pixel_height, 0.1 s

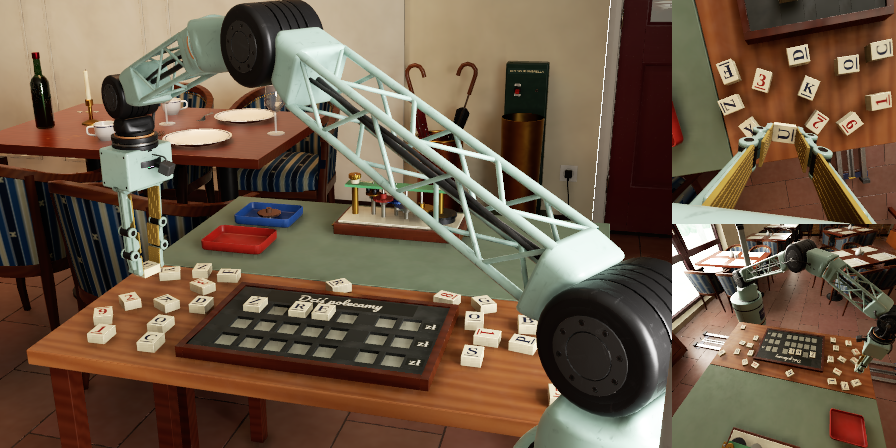R -405 619 1585, -1 100 1, -57 0 -82, 43. Base. Camera 690, -1 33 94, 100 2 0

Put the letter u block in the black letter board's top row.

R165259078499494499491
